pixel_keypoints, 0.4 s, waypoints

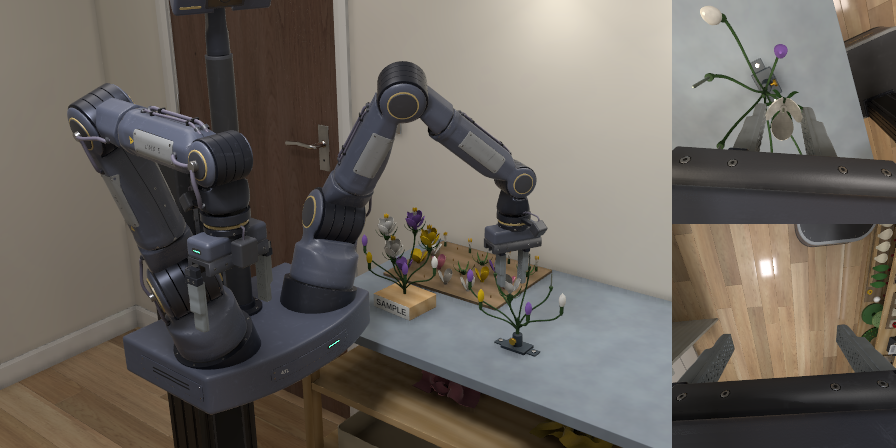R -147 120 1255, 4 93 36, 67 -30 68, 110. L 372 116 1842, 4 93 36, -95 15 -28, 37. Base. Camera 973, -4 -93 -36

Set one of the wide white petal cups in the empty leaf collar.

R391507500 L675505501662586502684580501 B500500500
